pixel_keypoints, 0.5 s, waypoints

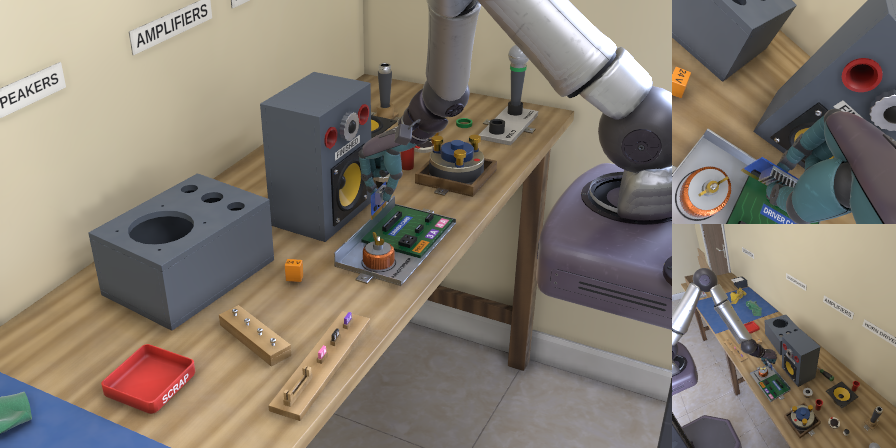R 81 -56 1588, 3 86 51, -87 -23 44, 0, tips 15 36 124, 16 57 125, 7 45 62, -10 43 56, -22 41 51. Base. Camera 1691, -3 -86 -51

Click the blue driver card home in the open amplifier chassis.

R557366557562452556553450555t503520492i503481491m500500500r500500500l500500500 B500500500
